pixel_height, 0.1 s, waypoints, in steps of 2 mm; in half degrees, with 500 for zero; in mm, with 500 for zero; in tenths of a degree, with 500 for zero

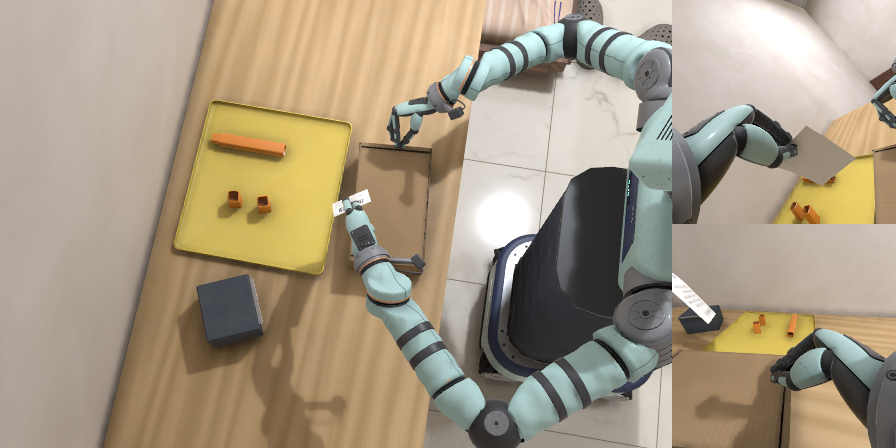R 97 1660 696, -25 71 -66, -93 0 36, 0, tips 11 33 104, 18 40 105, 3 41 105. L -1 1537 513, -21 72 66, 39 68 -62, 0, tips 14 -35 103, 18 -41 105, 6 -42 104. Base. Camera 2567, -2 95 30, 100 2 0

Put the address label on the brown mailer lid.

R398142454501499500501t500503499i500500500m500499499 L355205512503510502500t502475487i497517490m498509495 B500500501
